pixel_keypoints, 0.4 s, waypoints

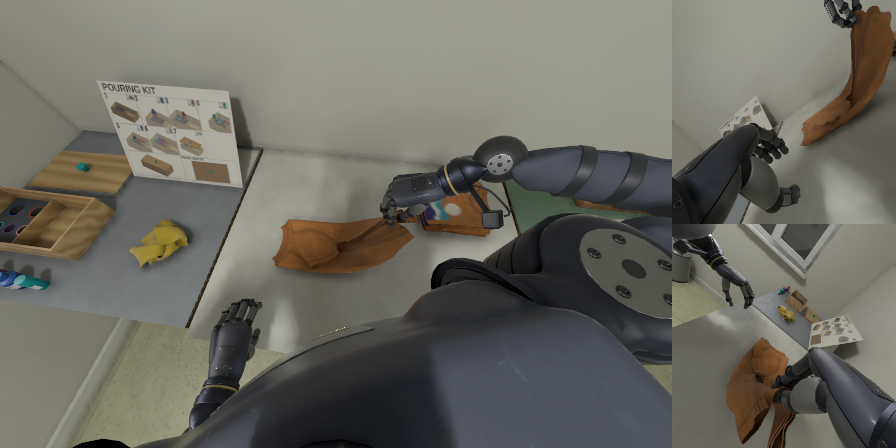R 131 -9 513, -14 49 86, -99 -14 -8, 0, tips 16 40 126, 26 52 126, 5 50 126, -12 47 122, -28 49 109. L -185 222 520, 0 -4 100, 0 100 4, 47, tips 15 -16 124, 21 -77 125, 4 -78 125, -13 -78 122, -27 -80 110. Base. Head -25 60. Camera 639, 0 -50 -87

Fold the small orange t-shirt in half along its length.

R579443500560493500552492500t501526489i494485494m500493496r500500500l500500500 L396687500420660500420622500t500500500i500501500m500500500r500501500l500500500 B500500500
